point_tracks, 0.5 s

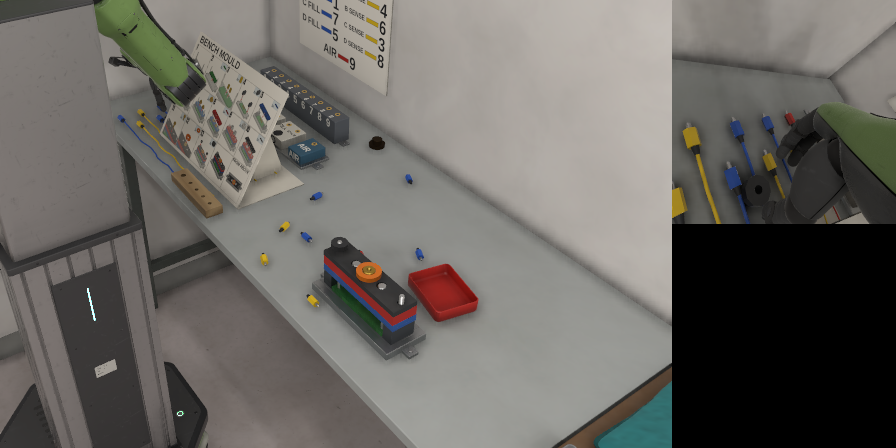R -461 -337 2129, 9 82 56, 31 -56 77, 48, tips 15 16 124, 24 78 125, 6 78 125, -10 40 66. Base. Camera 1085, 2 -80 -60
0: (158.2, 59.7, 2.061)
1: (162.0, 106.1, 2.103)
2: (173.6, 95.3, 2.155)
3: (0.015, 0.016, 0.124)
4: (0.024, 0.078, 0.125)
5: (0.006, 0.078, 0.125)
6: (-0.010, 0.040, 0.066)
base: (0.000, 0.000, 0.000)

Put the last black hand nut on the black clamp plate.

0: (159.8, 64.2, 2.069)
1: (163.2, 110.3, 2.111)
2: (174.6, 99.3, 2.163)
3: (0.016, 0.016, 0.124)
5: (0.006, 0.079, 0.125)
